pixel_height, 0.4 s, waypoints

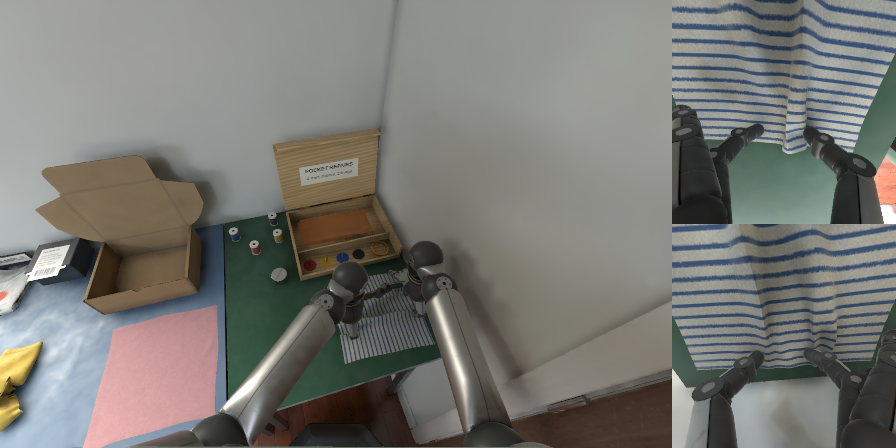R 216 770 366, 5 100 1, -23 0 97, 45, tips 0 -32 145, 23 102 129, 0 30 147, -23 98 133. L 31 768 307, 0 100 1, 24 0 -97, 45, tips 0 32 145, 23 -98 133, 0 -31 146, -23 -102 129. Base. Head 0 49. Camera 790, 0 76 65, 100 0 0

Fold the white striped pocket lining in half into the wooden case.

R409302015500500500501t500500500i500500500m500500500r500504496 L346321018500500500501t500501500i500495496m500500500r500499499 B500500500 E499500
